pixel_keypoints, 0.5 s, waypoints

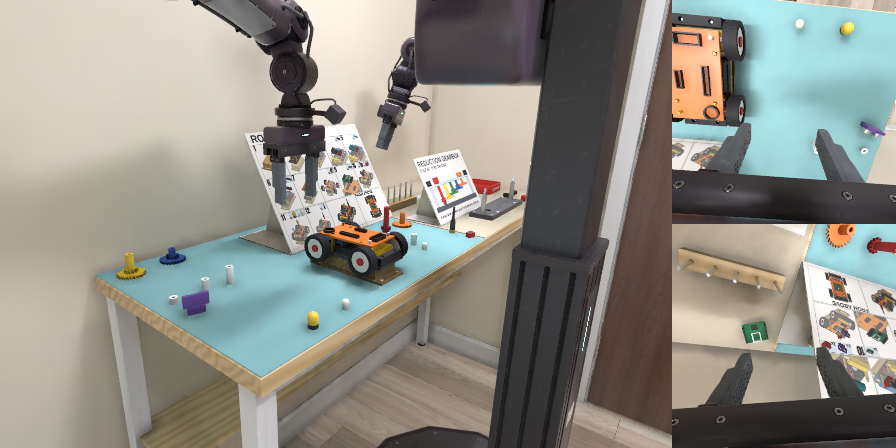R 143 -242 1345, -31 93 20, -31 10 -95, 66. L -73 -56 803, -1 96 29, -64 22 -74, 67. Base. Camera 364, 1 -96 -29

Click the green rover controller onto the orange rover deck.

R535385567526437565519437569 L458353501 B500500500
